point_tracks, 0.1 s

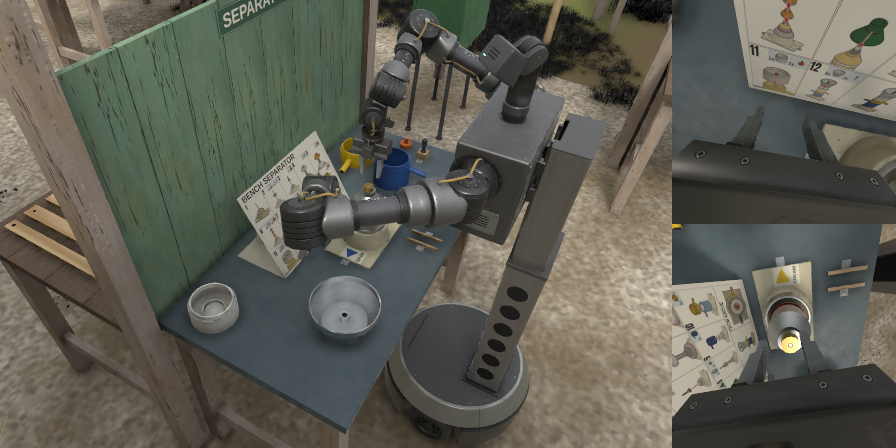R 107 -164 1541, 0 73 69, 90 30 -31, 43. L -88 78 1522, -30 56 77, 50 -59 63, 54. Base. Camera 1194, 0 -73 -69
0: (371.8, 137.7, 1.459)
1: (360.3, 167.7, 1.551)
2: (379.1, 173.0, 1.531)
10: (317.0, 226.5, 1.430)
11: (312.8, 241.0, 1.545)
12: (299.7, 256.1, 1.499)
base: (0.000, 0.000, 0.000)

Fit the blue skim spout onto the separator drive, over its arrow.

0: (373.1, 133.1, 1.493)
1: (361.0, 164.4, 1.579)
2: (380.8, 166.2, 1.572)
10: (316.9, 226.3, 1.431)
11: (312.7, 240.9, 1.546)
12: (299.6, 255.9, 1.499)
